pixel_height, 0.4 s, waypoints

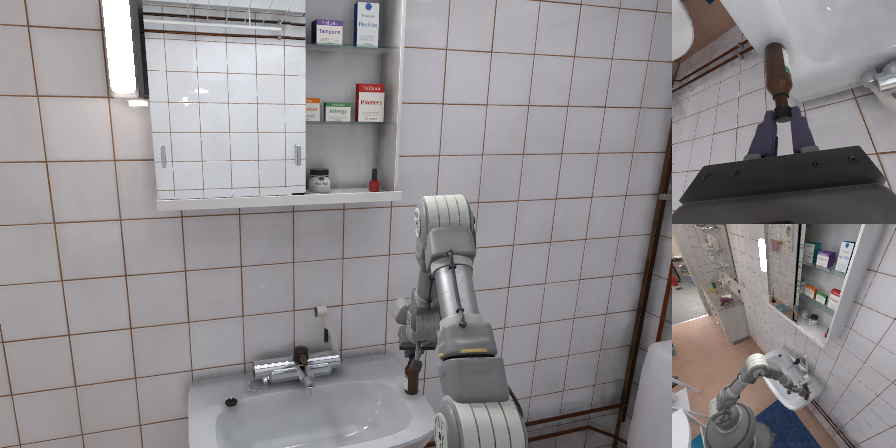R 224 656 1189, 2 76 65, -100 2 0, 23. Camera 784, 0 24 97, 100 -2 0

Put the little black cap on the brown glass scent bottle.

R412351127501500499477
